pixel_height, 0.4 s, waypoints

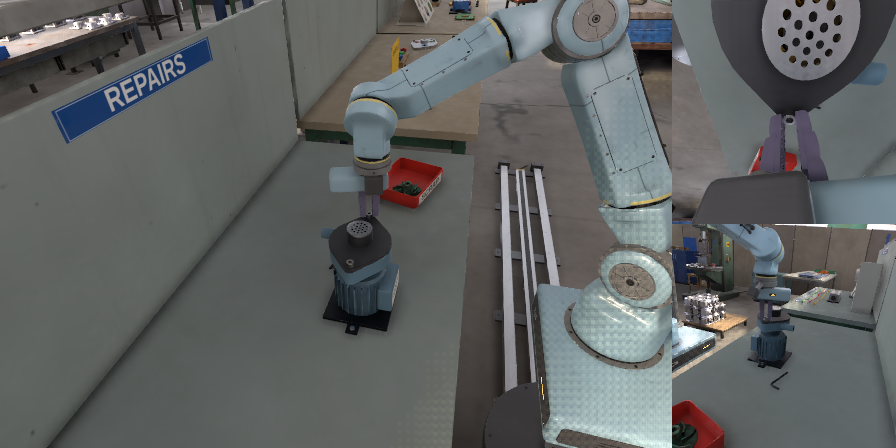R 44 463 649, -1 100 -1, -100 -1 -1, 11. Camera 648, -3 61 79, 100 6 0

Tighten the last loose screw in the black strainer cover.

R370210184500597499496
